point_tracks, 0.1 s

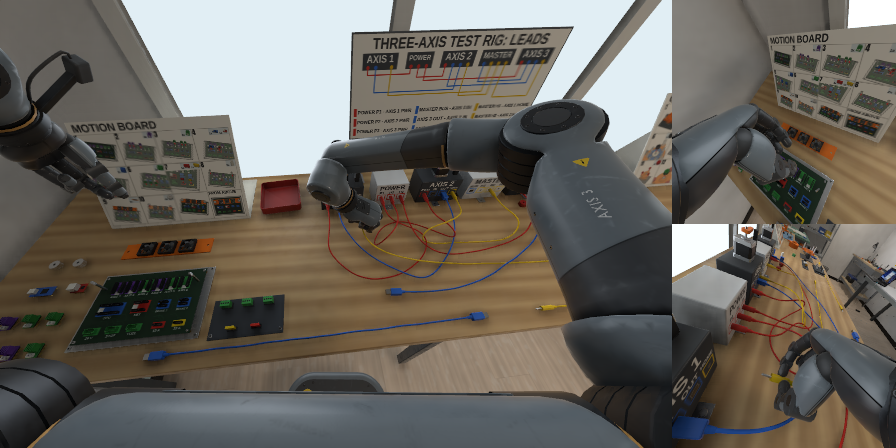R 80 -4 654, -3 42 91, 98 17 -5, 0, tips 16 30 108, 24 49 110, 6 45 63, -14 43 57. L -398 -63 401, 25 62 75, 88 18 -44, 20, tips 16 -28 124, 25 -65 124, 6 -65 124, -13 -41 66. Base. Camera 558, 0 -62 -78
0: (369.2, 200.8, 0.545)
1: (358.9, 220.9, 0.655)
2: (365.9, 222.1, 0.654)
3: (0.016, 0.030, 0.108)
4: (0.024, 0.049, 0.110)
5: (0.006, 0.045, 0.063)
6: (-0.014, 0.043, 0.057)
10: (26.6, 124.5, 0.311)
11: (117.2, 189.2, 0.392)
12: (107.5, 186.7, 0.410)
13: (0.016, -0.028, 0.124)
14: (0.025, -0.065, 0.124)
15: (0.006, -0.065, 0.124)
16: (-0.013, -0.041, 0.066)
base: (0.000, 0.000, 0.000)

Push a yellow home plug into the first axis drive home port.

0: (368.0, 200.3, 0.546)
1: (358.5, 220.2, 0.656)
2: (365.3, 221.3, 0.655)
3: (0.019, 0.042, 0.102)
4: (0.023, 0.037, 0.101)
6: (-0.013, 0.042, 0.057)
10: (25.4, 124.4, 0.311)
11: (116.3, 189.2, 0.392)
12: (106.7, 186.7, 0.409)
